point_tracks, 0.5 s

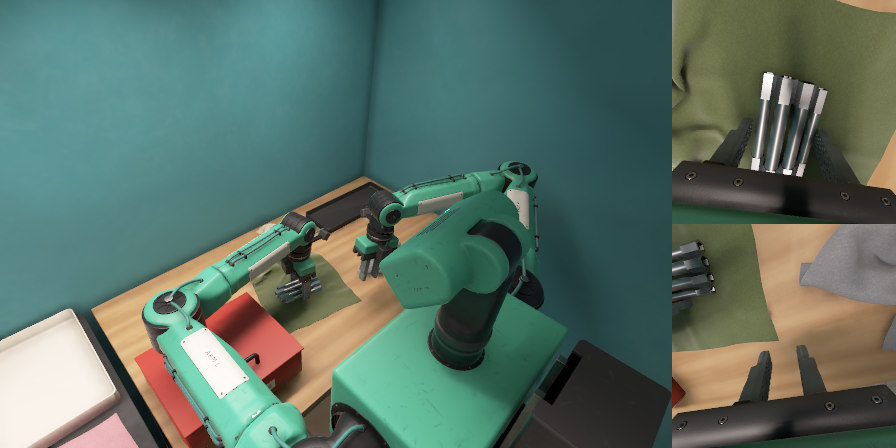R 90 138 1076, -16 85 50, 85 -15 51, 29. L -104 177 1123, -3 79 61, 52 53 -67, 70. Base. Camera 841, 3 -79 -61
0: (377.2, 236.9, 1.016)
1: (360.5, 275.2, 1.064)
2: (374.8, 271.4, 1.089)
10: (297.5, 253.6, 1.050)
11: (305.9, 295.3, 1.092)
12: (291.6, 275.1, 1.153)
base: (0.000, 0.000, 0.000)

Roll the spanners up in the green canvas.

0: (377.1, 237.0, 1.016)
1: (360.5, 275.2, 1.064)
2: (374.8, 271.4, 1.089)
10: (298.3, 254.5, 1.047)
11: (305.5, 294.8, 1.094)
12: (293.1, 277.2, 1.146)
